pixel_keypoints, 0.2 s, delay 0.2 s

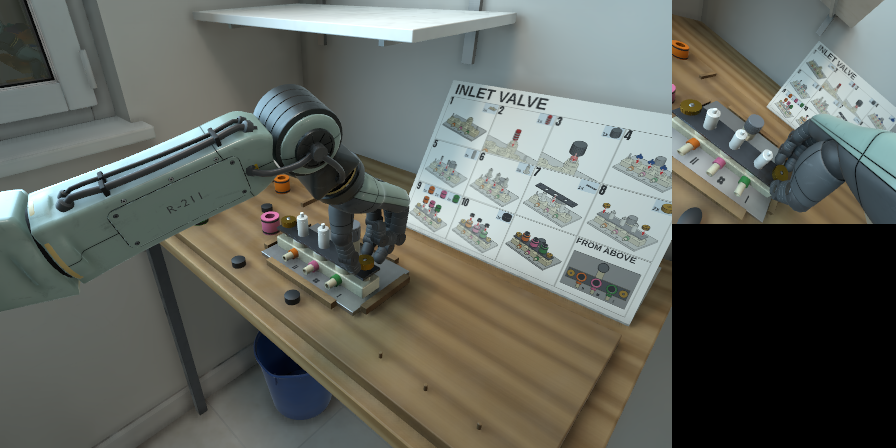R 41 48 610, 4 85 53, 69 -40 60, 24, tips 20 35 148, 31 77 149, 8 78 149, -13 49 73. Base. Camera 448, -2 -86 -52

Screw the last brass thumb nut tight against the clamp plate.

R529437500524557497530536503t500503500i500497500m500496500r500499507 B500500500
